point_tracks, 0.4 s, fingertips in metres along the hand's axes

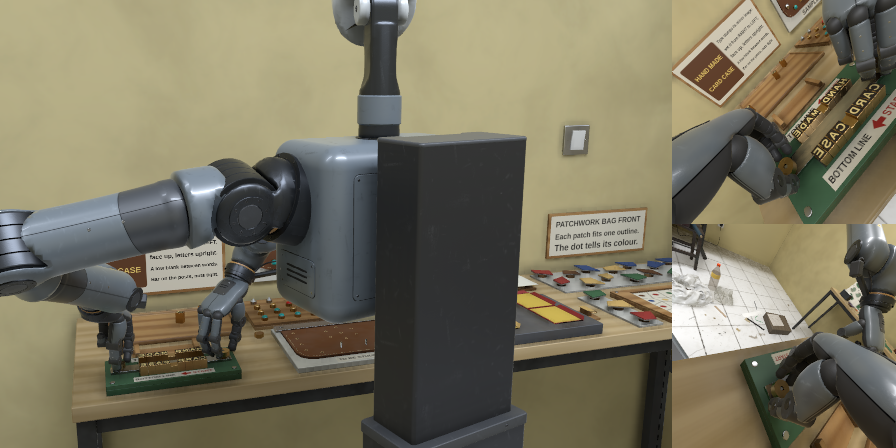R -223 246 1421, -3 98 19, -60 14 -79, 27, tips 17 25 124, 25 69 125, 6 69 125, -13 40 66. L -412 259 1357, -1 97 22, 5 22 -97, 28, tips 17 -25 123, 26 -69 125, 6 -69 124, -13 -40 66. Base. Camera 578, 0 -98 -21
0: (223.2, 288.3, 1.397)
1: (231.6, 343.0, 1.439)
2: (214.6, 349.5, 1.402)
3 thumb: (0.017, 0.025, 0.124)
4 index: (0.025, 0.069, 0.125)
5 middle: (0.006, 0.069, 0.125)
6 ring: (-0.013, 0.040, 0.066)
10: (114.6, 298.9, 1.331)
11: (115.5, 364.0, 1.334)
12: (121.7, 353.7, 1.381)
13 thumb: (0.017, -0.025, 0.123)
14 index: (0.026, -0.069, 0.125)
15 middle: (0.006, -0.069, 0.124)
16 ring: (-0.013, -0.040, 0.066)
base: (0.000, 0.000, 0.000)

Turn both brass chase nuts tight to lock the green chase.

0: (221.6, 289.7, 1.397)
1: (224.2, 345.7, 1.431)
2: (221.3, 350.2, 1.406)
3 thumb: (0.017, 0.030, 0.124)
4 index: (0.024, 0.062, 0.125)
5 middle: (0.006, 0.061, 0.125)
10: (114.4, 300.1, 1.333)
11: (120.8, 363.2, 1.346)
12: (114.0, 356.2, 1.375)
13 thumb: (0.017, -0.029, 0.123)
14 index: (0.024, -0.062, 0.125)
15 middle: (0.006, -0.063, 0.124)
16 ring: (-0.013, -0.041, 0.067)
